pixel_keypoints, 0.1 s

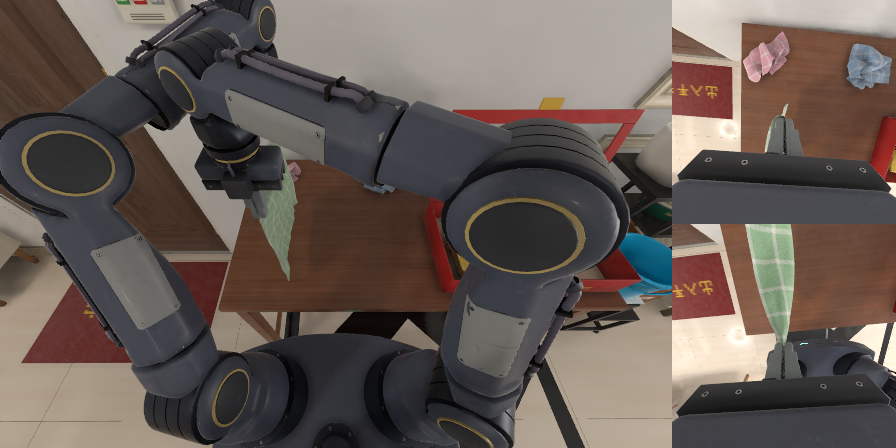R -135 -25 444, 0 58 81, 100 0 0, 2. L -136 -214 581, 0 44 90, 100 0 1, 1. Base. Head 0 54. Camera 650, 0 -58 -81

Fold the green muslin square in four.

R399393490416476492425476492 L425284491442358493436358493 B500500500 E500500
